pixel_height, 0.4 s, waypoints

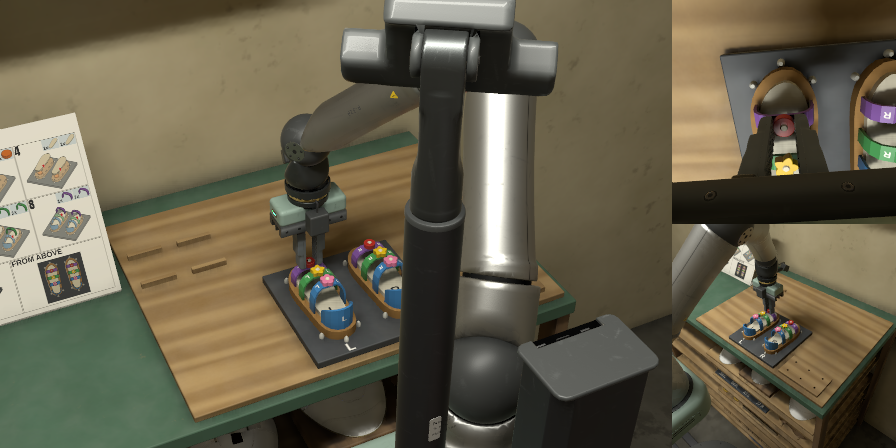R -49 1054 1298, -1 100 0, 90 0 43, 18. Base. Camera 1141, 0 61 80, 100 1 0

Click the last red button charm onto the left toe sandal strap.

R308262076501501499483 B500500500
